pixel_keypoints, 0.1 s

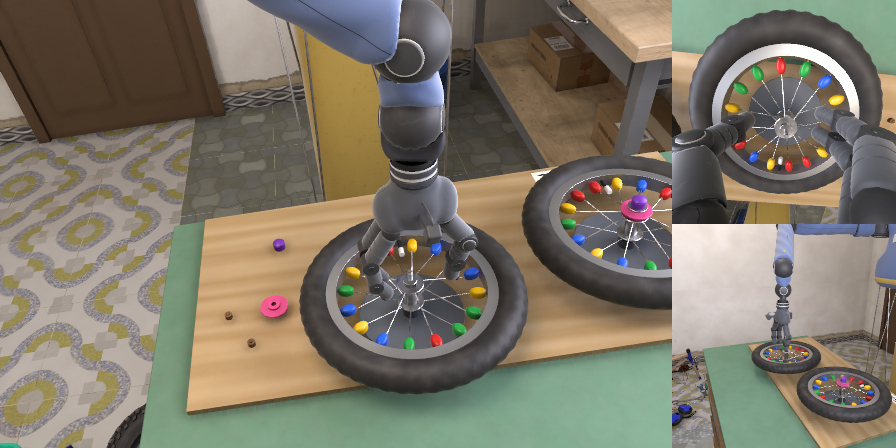R 119 73 862, 11 75 65, -98 17 -3, 77, tips 0 -50 177, 15 50 178, -15 50 178. Camera 789, -11 -73 -67

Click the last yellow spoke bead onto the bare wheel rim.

R580525447617610452546629452t500498500i500500501m500501500
